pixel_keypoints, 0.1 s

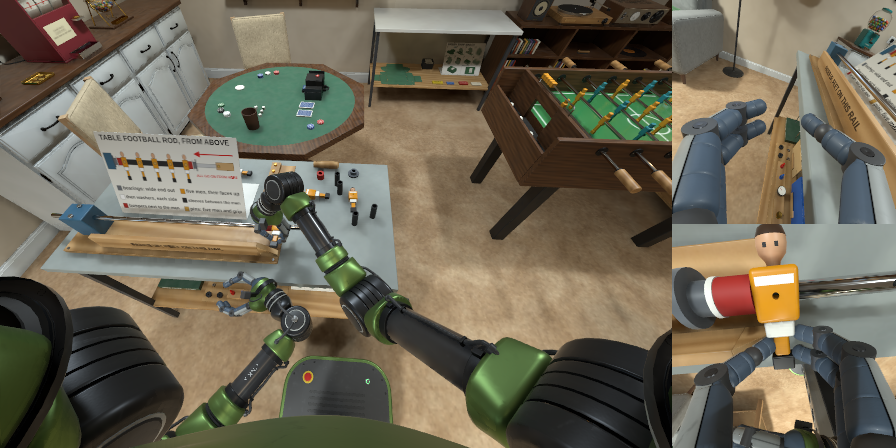R -197 43 782, 1 61 79, 100 4 -5, 15, tips 0 -16 145, 12 17 146, -12 15 146. L -311 199 684, -97 7 25, 2 -94 34, 35, tips 0 26 145, 12 -26 147, -12 -26 146. Base. Camera 1543, 0 -57 -82

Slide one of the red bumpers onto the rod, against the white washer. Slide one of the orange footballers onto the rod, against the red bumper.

R412482502420517502426518503t500513495i500488495m500489495 L428603500392590498389616502i500500500m500500500 B500500500
